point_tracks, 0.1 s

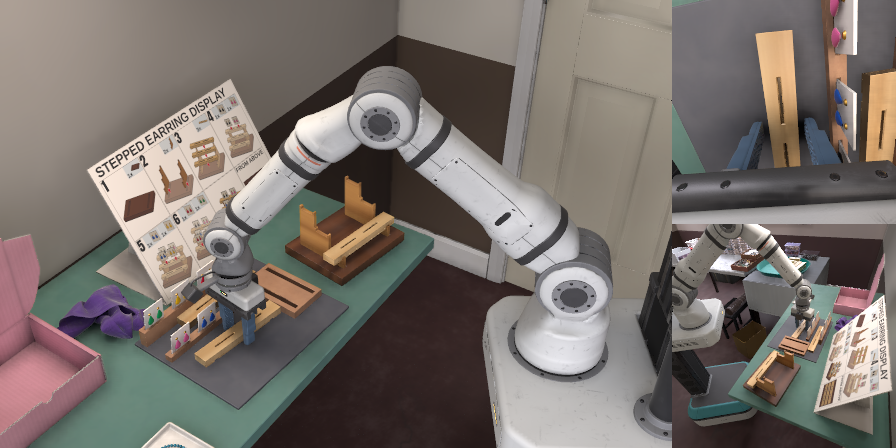R -179 195 1550, 1 80 60, -75 -40 54, 45. Base. Camera 1111, -1 -80 -60
0: (232.4, 279.6, 1.478)
1: (249.9, 337.3, 1.532)
2: (225.8, 320.9, 1.567)
base: (0.000, 0.000, 0.000)

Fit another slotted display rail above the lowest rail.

0: (232.6, 280.3, 1.478)
1: (242.7, 332.9, 1.544)
2: (233.1, 326.4, 1.558)
